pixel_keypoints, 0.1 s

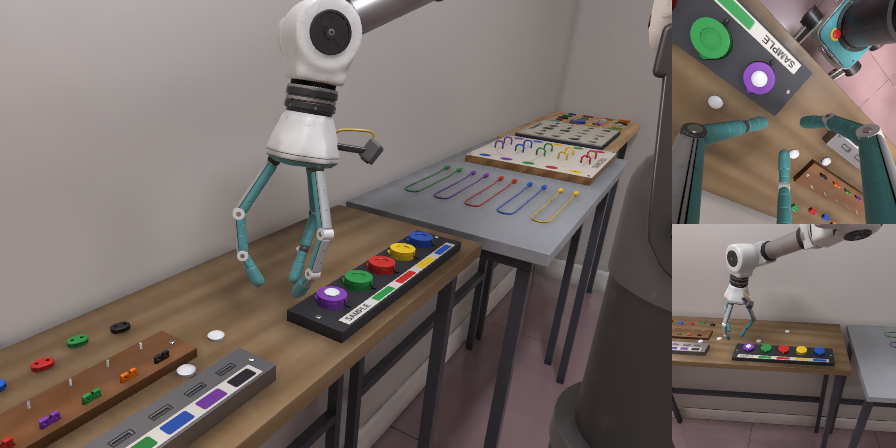R -63 68 692, -16 97 19, -37 12 -92, 46, tips 0 -30 199, 26 15 199, -26 15 200. Base. Camera 374, 6 -93 -35

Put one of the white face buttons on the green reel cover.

R420457422417605417385620417t500499500i500500500m500500500 B500500500
